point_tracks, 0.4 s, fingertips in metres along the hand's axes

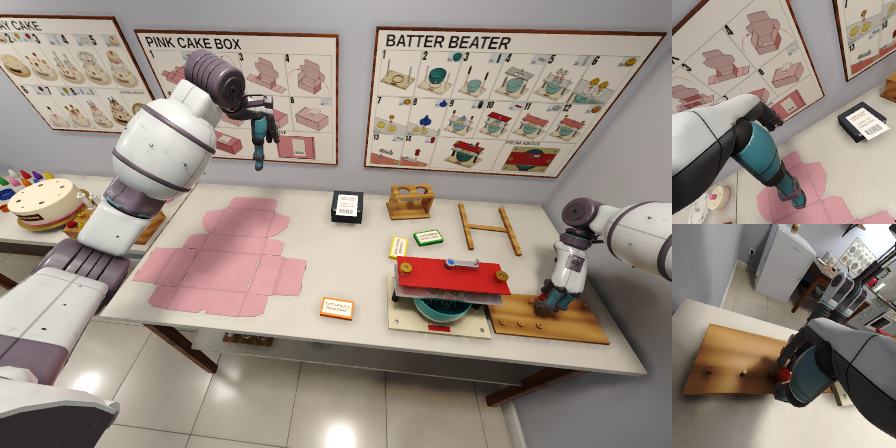R 614 211 759, 0 68 73, -51 63 -59, 33, tips 21 31 153, 33 85 154, 9 85 155. L -199 -212 747, 0 68 73, -12 72 -68, 119, tips 21 13 152, 30 -130 154, 6 -130 154. Base. Camera 748, 0 -68 -73
0: (573.0, 273.2, 0.671)
1: (545.8, 288.3, 0.775)
2: (545.2, 302.8, 0.744)
3 thumb: (0.021, 0.031, 0.153)
4 index: (0.033, 0.085, 0.154)
5 middle: (0.009, 0.085, 0.155)
10: (256.4, 107.0, 0.659)
11: (257.9, 162.9, 0.700)
12: (272.5, 137.1, 0.794)
13 thumb: (0.021, 0.013, 0.152)
14 index: (0.030, -0.130, 0.154)
15 middle: (0.006, -0.130, 0.154)
base: (0.000, 0.000, 0.000)

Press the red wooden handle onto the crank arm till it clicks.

0: (573.1, 273.2, 0.671)
1: (545.9, 289.6, 0.772)
2: (545.4, 301.2, 0.747)
3 thumb: (0.021, 0.036, 0.153)
4 index: (0.033, 0.080, 0.154)
5 middle: (0.009, 0.078, 0.155)
10: (256.4, 107.1, 0.659)
11: (257.8, 163.0, 0.700)
12: (272.4, 137.1, 0.794)
